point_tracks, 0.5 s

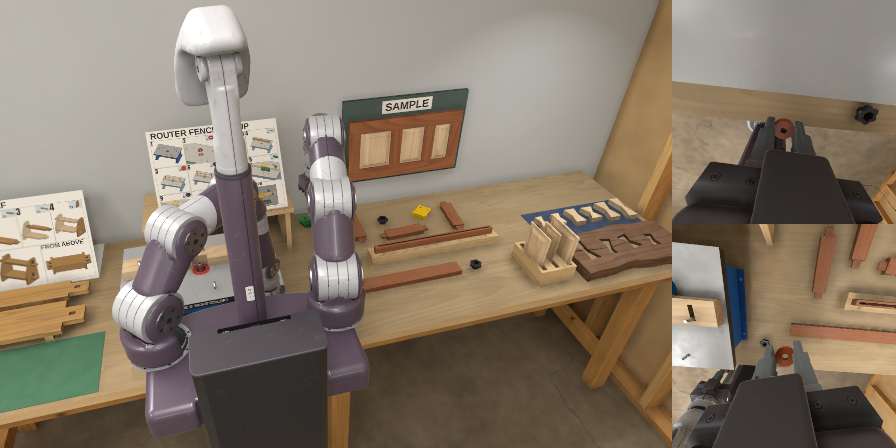R -60 -47 1513, -2 80 61, 85 -30 42, 26. L -185 282 1417, -1 79 61, 98 -12 16, 26. Base. Camera 1173, 1 -80 -60
0: (315.1, 173.9, 1.440)
1: (308.7, 209.7, 1.503)
2: (321.8, 205.4, 1.523)
10: (267.0, 292.0, 1.344)
11: (278.4, 320.5, 1.421)
12: (262.2, 322.9, 1.413)
base: (0.000, 0.000, 0.000)

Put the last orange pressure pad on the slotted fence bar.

0: (315.1, 173.9, 1.440)
1: (312.4, 208.5, 1.509)
2: (318.1, 206.6, 1.517)
10: (265.3, 279.1, 1.316)
11: (272.4, 309.6, 1.391)
12: (265.2, 310.7, 1.387)
